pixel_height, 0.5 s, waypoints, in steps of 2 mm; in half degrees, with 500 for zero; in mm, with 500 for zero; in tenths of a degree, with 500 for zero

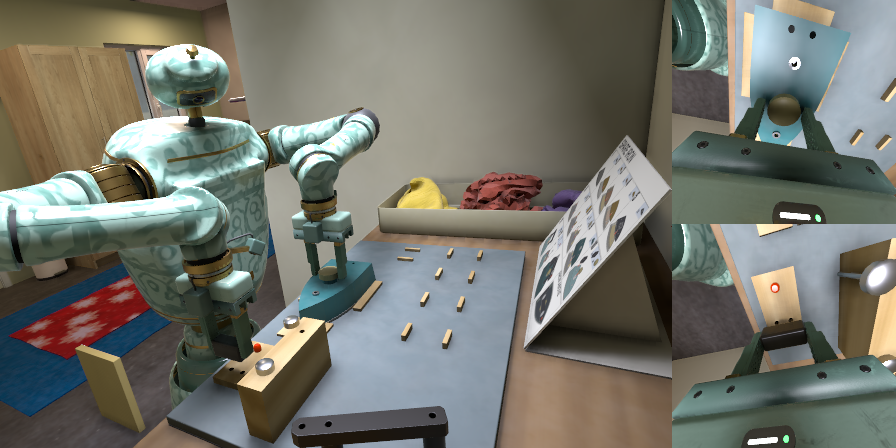R -212 346 516, 0 100 0, 89 0 -46, 56. L -59 335 720, -1 100 0, 88 1 -47, 51. Base. Camera 1226, -4 31 95, 99 13 0

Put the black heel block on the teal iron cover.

R229343440500500500492 L327264451500500500499 B500500500
